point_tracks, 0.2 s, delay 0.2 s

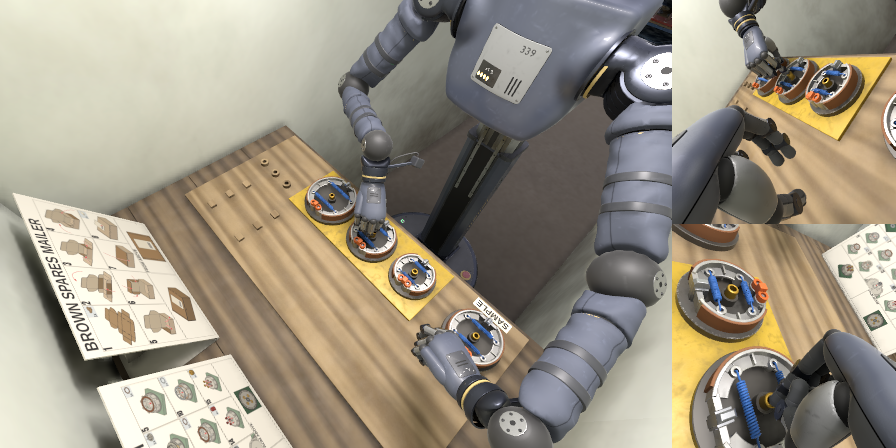R 99 14 866, -4 60 80, -6 80 -60, 0, tips 21 44 81, 18 44 122, 6 43 74, -10 40 67, -23 39 60. L 182 253 627, -21 39 90, 24 91 -34, 31, tips 15 -24 124, 24 -70 125, 7 -70 126, -10 -40 66, -22 -39 60. Base. Camera 800, 3 -55 -83
0: (378.6, 198.7, 0.770)
1: (372.1, 225.2, 0.872)
2: (372.2, 231.2, 0.860)
3: (0.021, 0.044, 0.081)
4: (0.018, 0.044, 0.122)
5: (0.006, 0.043, 0.074)
6: (-0.010, 0.040, 0.067)
7: (-0.023, 0.039, 0.060)
10: (464.3, 351.6, 0.519)
11: (433.8, 367.7, 0.618)
12: (424.9, 339.9, 0.636)
13: (0.015, -0.024, 0.124)
14: (0.024, -0.070, 0.125)
15: (0.007, -0.070, 0.126)
16: (-0.010, -0.040, 0.066)
17: (-0.022, -0.039, 0.060)
base: (0.000, 0.000, 0.000)

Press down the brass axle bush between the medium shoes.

0: (378.9, 196.4, 0.767)
1: (372.0, 222.4, 0.870)
2: (372.1, 228.5, 0.859)
4: (0.017, 0.047, 0.124)
7: (-0.023, 0.038, 0.060)
10: (462.7, 352.2, 0.519)
11: (432.7, 368.2, 0.618)
12: (423.8, 340.4, 0.636)
13: (0.016, -0.023, 0.124)
14: (0.024, -0.069, 0.125)
16: (-0.010, -0.040, 0.065)
17: (-0.021, -0.039, 0.060)
